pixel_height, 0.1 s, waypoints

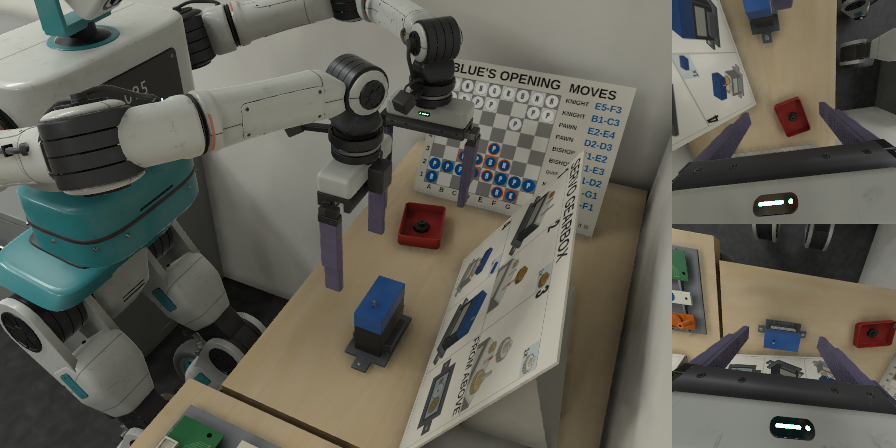R 17 558 658, 0 100 0, 46 0 89, 128. L 137 576 844, 0 100 0, -89 0 46, 128. Camera 720, -1 61 79, 100 2 0

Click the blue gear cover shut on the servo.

done
